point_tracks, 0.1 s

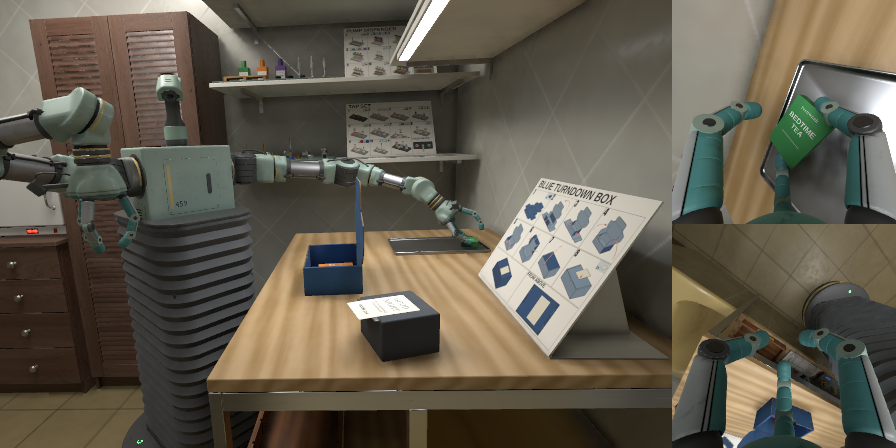R -441 36 751, 4 98 20, -10 -20 98, 40, tips 0 -28 146, 24 14 147, -24 14 147. L 475 37 1368, 72 68 -14, -58 48 -66, 78, tips 0 48 150, 32 -18 147, -46 -30 147. Base. Camera 1218, -4 -98 -20
0: (95.2, 179.3, 0.727)
1: (97.6, 245.9, 0.722)
2: (112.3, 238.3, 0.781)
3: (0.000, -0.028, 0.146)
4: (0.024, 0.014, 0.147)
5: (-0.024, 0.014, 0.147)
10: (445.0, 210.2, 1.385)
11: (465.9, 240.6, 1.336)
12: (475.9, 226.7, 1.400)
13: (0.000, 0.048, 0.150)
14: (0.032, -0.018, 0.147)
15: (-0.046, -0.030, 0.147)
base: (0.000, 0.000, 0.000)

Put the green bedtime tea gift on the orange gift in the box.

0: (95.1, 179.3, 0.727)
1: (97.6, 245.9, 0.722)
2: (112.4, 238.2, 0.781)
4: (0.025, 0.014, 0.147)
5: (-0.024, 0.014, 0.146)
10: (445.0, 209.0, 1.384)
11: (466.7, 238.3, 1.339)
12: (475.2, 226.5, 1.394)
13: (0.000, 0.041, 0.150)
14: (0.033, -0.018, 0.147)
15: (-0.043, -0.025, 0.147)
